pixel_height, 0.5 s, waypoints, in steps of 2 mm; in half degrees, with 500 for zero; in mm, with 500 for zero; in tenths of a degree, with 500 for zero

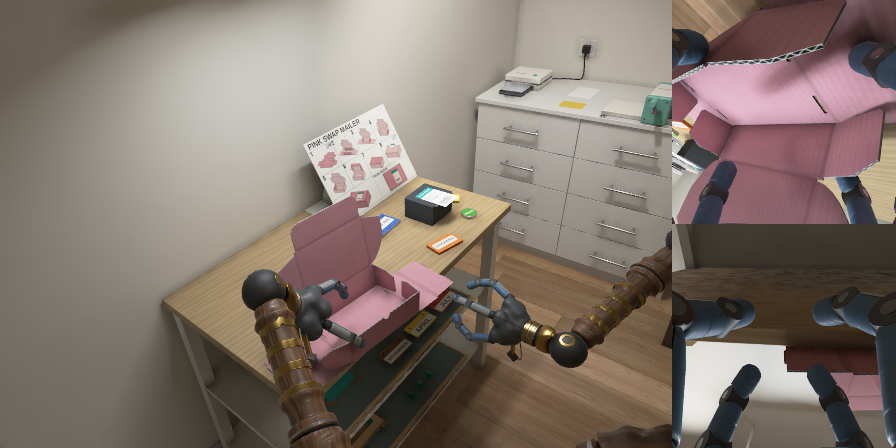R 268 932 999, -67 9 74, -56 -71 -43, 72, tips 0 -46 179, 46 0 179, 0 46 179, -46 0 179. L -98 818 826, 33 83 46, -49 57 -67, 145, tips 0 80 179, 90 1 179, 0 -85 179, -89 0 179. Base. Camera 1683, -5 54 84, 100 10 0

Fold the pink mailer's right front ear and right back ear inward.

R462294386500500500500t500500500i500500499m500500500r500500500 L325325434492507505507t500506500i496499500m500498500r502500500
